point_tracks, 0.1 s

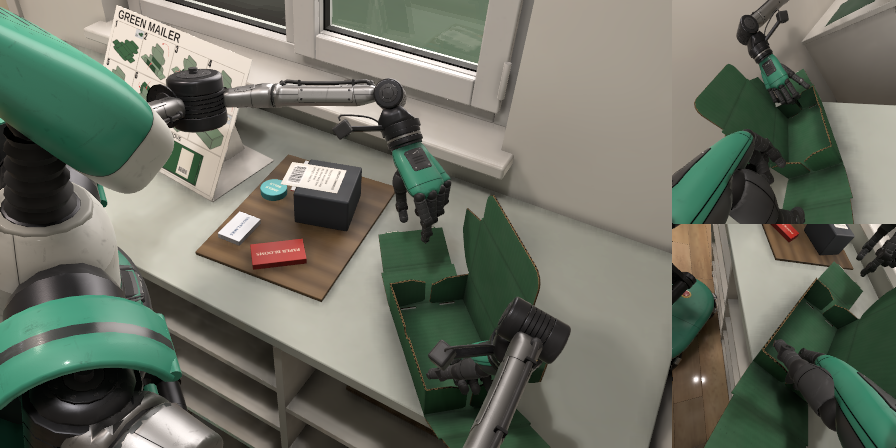R 199 261 877, 7 92 39, -20 -37 91, 0, tips 65 96 80, 23 80 104, 4 84 111, -13 78 106, -32 69 91. L 133 3 1072, 5 82 57, -45 -49 74, 34, tips 14 -13 124, 15 -80 125, 6 -43 74, -10 -40 66, -22 -40 59. Base. Camera 1618, 1 -75 -66
0: (480.0, 337.3, 0.830)
1: (480.9, 414.7, 0.868)
2: (475.1, 405.5, 0.886)
3: (0.065, 0.096, 0.080)
4: (0.023, 0.080, 0.104)
5: (0.004, 0.084, 0.111)
6: (-0.013, 0.078, 0.106)
7: (-0.032, 0.069, 0.091)
10: (415.0, 163.3, 1.003)
11: (404.9, 217.1, 1.092)
12: (422.1, 232.8, 1.051)
13: (0.014, -0.013, 0.124)
14: (0.015, -0.080, 0.125)
15: (0.006, -0.043, 0.074)
16: (-0.010, -0.040, 0.066)
17: (-0.022, -0.040, 0.059)
base: (0.000, 0.000, 0.000)

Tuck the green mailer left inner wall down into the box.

0: (480.4, 341.6, 0.837)
1: (480.8, 419.8, 0.872)
2: (475.0, 410.8, 0.890)
4: (0.024, 0.082, 0.105)
5: (0.004, 0.085, 0.112)
6: (-0.014, 0.082, 0.108)
10: (414.9, 151.3, 1.028)
11: (397.4, 206.7, 1.111)
12: (417.1, 221.0, 1.074)
13: (0.015, -0.013, 0.124)
14: (0.015, -0.081, 0.125)
17: (-0.021, -0.040, 0.059)
